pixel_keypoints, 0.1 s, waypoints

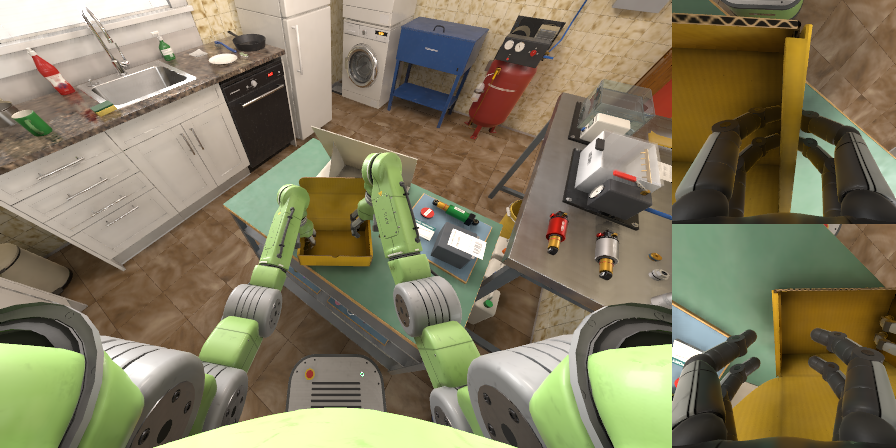R 109 20 736, 0 59 81, -100 0 0, 60, tips 18 -38 147, 18 38 146, -18 37 146, -18 -38 146. L -123 76 846, 0 59 81, -100 0 0, 3, tips 18 12 144, 18 -8 142, -18 -8 143, -18 11 143. Base. Head 0 54. Camera 1560, 0 -58 -81

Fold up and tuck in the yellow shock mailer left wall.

R546473502553509502526509502t500496500i500504500m500505500r500496500 L462501501466528501469528501t500490495i500514493m500515493r500485493 B501499500
